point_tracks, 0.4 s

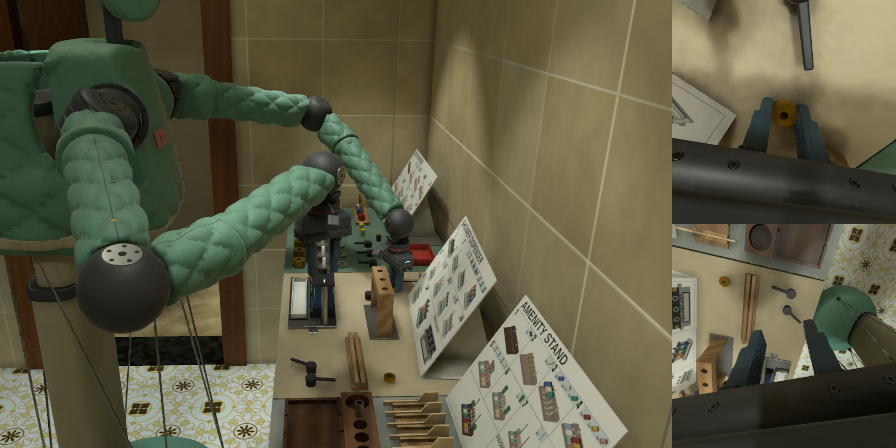R -28 93 1236, -1 94 35, -89 16 -44, 41. L 185 193 1815, -1 94 35, -42 -33 85, 24. Base. Camera 835, 1 -94 -35
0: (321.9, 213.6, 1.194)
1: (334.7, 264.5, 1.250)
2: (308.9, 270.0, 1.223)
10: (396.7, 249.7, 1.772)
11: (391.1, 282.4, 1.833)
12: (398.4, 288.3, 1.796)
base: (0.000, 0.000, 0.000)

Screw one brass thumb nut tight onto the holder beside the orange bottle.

0: (321.9, 213.6, 1.194)
1: (334.7, 264.4, 1.249)
2: (308.9, 269.9, 1.223)
10: (385.7, 230.2, 1.761)
11: (381.9, 265.3, 1.811)
12: (386.0, 267.6, 1.795)
